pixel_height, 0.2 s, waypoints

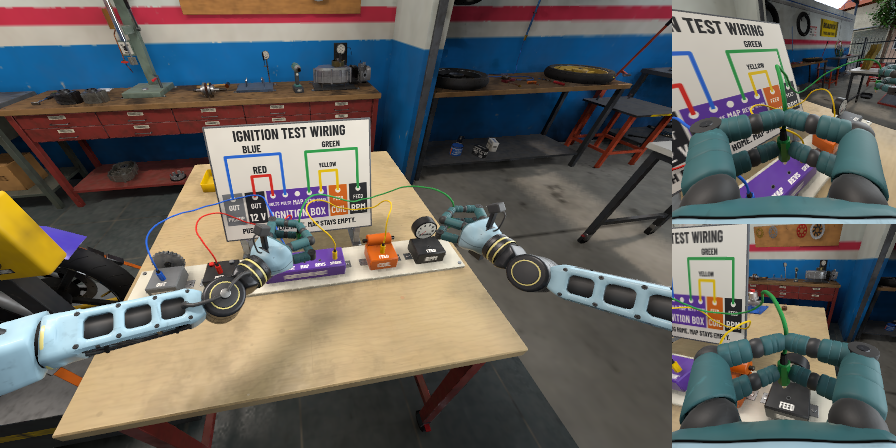R 270 389 497, -39 8 92, 92 -1 39, 0, tips 19 -5 108, 19 7 107, -19 11 108, -19 -11 108. L -74 379 432, 53 0 85, 85 6 -53, 0, tips 19 5 108, 19 -6 108, -19 -11 107, -19 11 107. Base. Camera 591, 0 65 76, 100 0 0

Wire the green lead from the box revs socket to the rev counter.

R432223133504507504500t500507495i500488490m500487490r500513490 L322234139498481500500t500493494i500512491m500512491r500488491
